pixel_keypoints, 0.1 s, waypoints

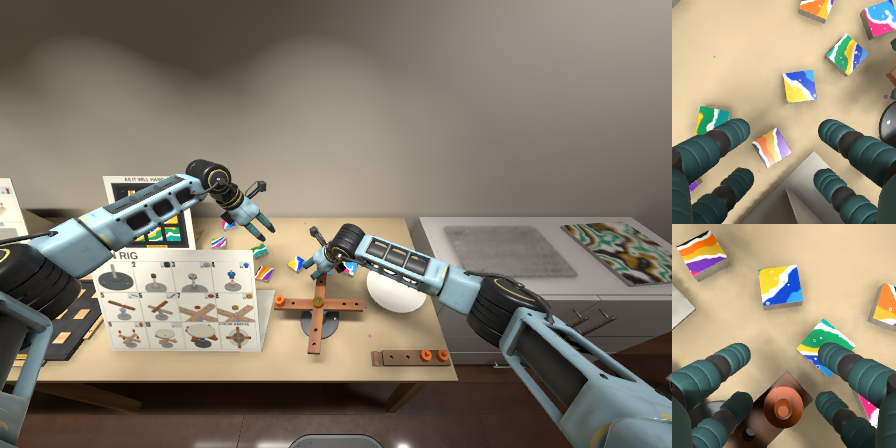R -53 125 698, -36 37 86, 71 -49 51, 42, tips 19 -29 131, 19 29 131, -19 30 131, -19 -30 132. L -220 14 663, 24 52 82, 70 49 -52, 42, tips 19 29 131, 19 -29 131, -19 -28 131, -19 28 131. Base. Head 0 43. Camera 697, 0 -73 -68

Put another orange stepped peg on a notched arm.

R496535465477559473489545467t500500500i500499500m500499500r500501500 L401470500431513499420498500t500500500i500500500m500500500r500500500 B500500500 E497500
